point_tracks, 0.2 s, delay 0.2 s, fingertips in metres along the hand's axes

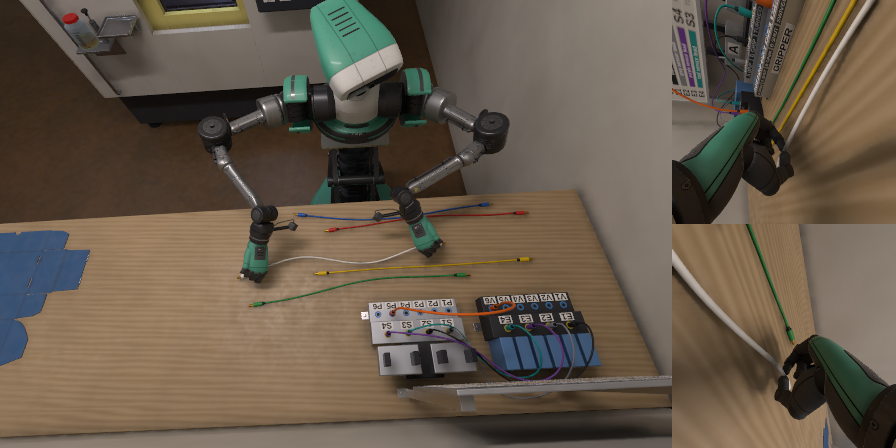R -273 161 1036, -51 51 69, 24 86 -45, 0, tips 18 38 107, 19 53 108, 7 44 68, -10 40 60, -21 40 54. L 311 72 1047, 60 29 75, -13 -89 45, 0, tips 18 -38 106, 19 -53 108, 6 -44 68, -10 -40 60, -21 -40 54. Base. Camera 1003, -5 -45 -89
0: (264.2, 256.4, 0.952)
1: (250.7, 269.6, 1.040)
2: (251.4, 275.3, 1.031)
3 thumb: (0.018, 0.038, 0.107)
4 index: (0.019, 0.053, 0.108)
5 middle: (0.007, 0.044, 0.068)
6 ring: (-0.010, 0.040, 0.060)
7 little: (-0.021, 0.040, 0.054)
10: (414.6, 235.4, 0.958)
11: (428.8, 242.2, 1.052)
12: (430.3, 247.7, 1.043)
13 thumb: (0.018, -0.038, 0.106)
14 index: (0.019, -0.053, 0.108)
15 middle: (0.006, -0.044, 0.068)
16 ring: (-0.010, -0.040, 0.060)
17 little: (-0.021, -0.040, 0.054)
base: (0.000, 0.000, 0.000)

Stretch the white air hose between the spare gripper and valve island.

0: (255.2, 243.4, 0.903)
1: (256.6, 257.2, 1.010)
2: (256.7, 263.1, 1.000)
3 thumb: (0.019, 0.050, 0.100)
4 index: (0.021, 0.041, 0.101)
5 middle: (0.007, 0.044, 0.064)
6 ring: (-0.010, 0.040, 0.057)
7 little: (-0.021, 0.041, 0.051)
10: (422.1, 221.5, 0.907)
11: (422.4, 234.1, 1.016)
12: (423.9, 239.9, 1.008)
13 thumb: (0.019, -0.049, 0.100)
14 index: (0.021, -0.041, 0.100)
15 middle: (0.006, -0.044, 0.064)
16 ring: (-0.010, -0.041, 0.057)
17 little: (-0.021, -0.041, 0.052)
